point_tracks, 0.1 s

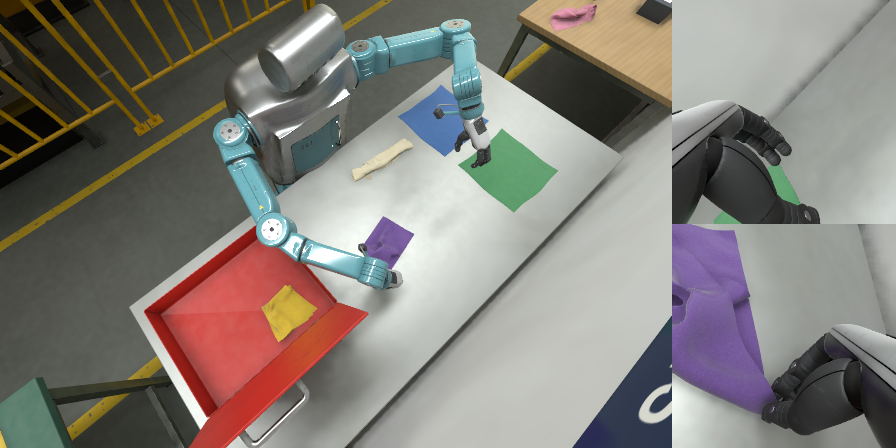R 142 191 1010, -27 39 88, 96 5 27, 0, tips 15 37 125, 21 50 125, 4 48 126. L 407 -211 976, 4 38 92, -60 -73 33, 56, tips 15 -11 125, 21 -82 125, 4 -82 125. Base. Camera 1039, -4 -39 -92
0: (395.3, 273.2, 0.904)
1: (376.2, 282.6, 1.007)
2: (381.9, 282.5, 1.012)
3: (0.015, 0.037, 0.125)
4: (0.021, 0.050, 0.125)
5: (0.004, 0.048, 0.126)
10: (480.7, 129.6, 0.866)
11: (456.9, 147.1, 0.989)
12: (475.0, 163.2, 0.964)
13: (0.015, -0.011, 0.125)
14: (0.021, -0.082, 0.125)
15: (0.004, -0.082, 0.125)
base: (0.000, 0.000, 0.000)

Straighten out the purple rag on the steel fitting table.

0: (395.4, 272.7, 0.902)
1: (376.2, 282.1, 1.005)
2: (382.0, 282.0, 1.010)
3: (0.016, 0.051, 0.120)
4: (0.020, 0.040, 0.121)
5: (0.005, 0.043, 0.123)
10: (480.7, 129.7, 0.866)
11: (456.9, 147.1, 0.989)
12: (475.1, 163.3, 0.964)
